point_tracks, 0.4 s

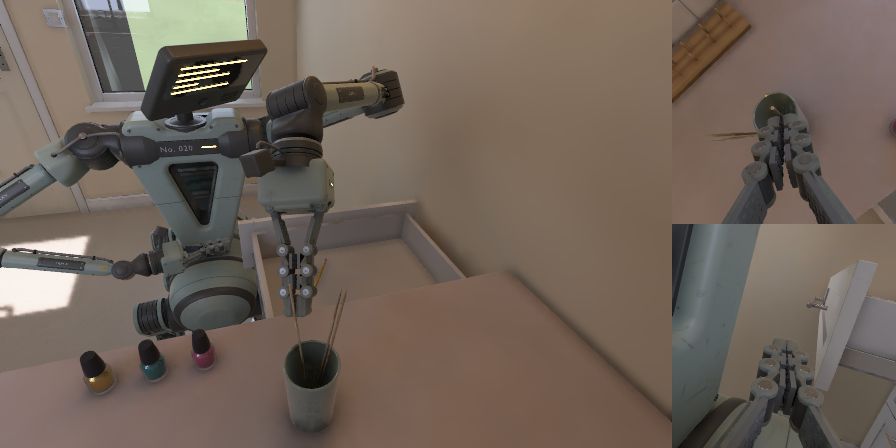R -313 56 953, 86 -24 45, 51 49 -71, 0. L -44 89 397, 2 99 -14, -98 5 20, 2. Camera 1360, 5 -83 -55
0: (177.2, 255.3, 0.900)
1: (222.1, 241.3, 0.961)
2: (224.0, 245.1, 0.946)
10: (296.3, 198.5, 0.413)
11: (288.0, 299.5, 0.399)
12: (305.7, 299.5, 0.395)

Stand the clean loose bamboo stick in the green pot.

0: (177.3, 255.4, 0.900)
1: (222.1, 241.4, 0.961)
2: (224.1, 245.2, 0.946)
10: (297.3, 198.4, 0.413)
11: (284.2, 299.4, 0.400)
12: (311.8, 299.4, 0.394)
